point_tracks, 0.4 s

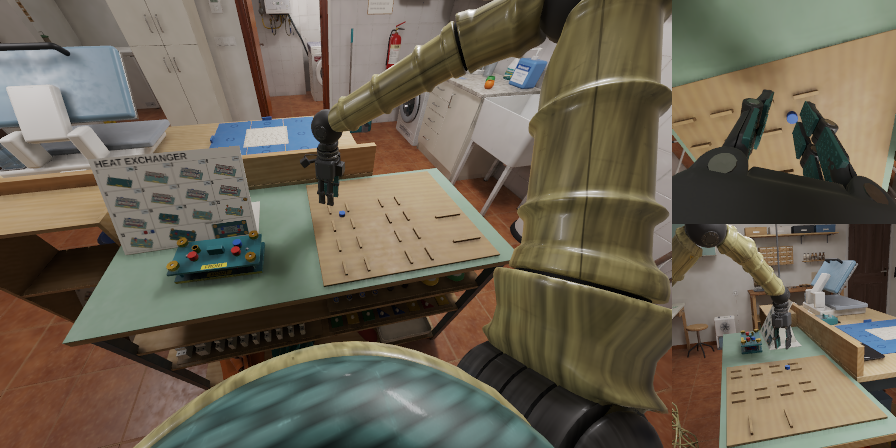R -24 -97 766, 0 70 71, 32 -67 67, 38. Base. Head -19 46. Camera 596, 0 -70 -71
0: (327.1, 163.1, 0.681)
1: (324.9, 199.6, 0.747)
2: (330.7, 189.7, 0.785)
base: (0.000, 0.000, 0.000)
head: (-0.337, 0.796)

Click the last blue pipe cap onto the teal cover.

0: (336.9, 167.2, 0.713)
1: (335.0, 202.0, 0.778)
2: (338.8, 192.1, 0.817)
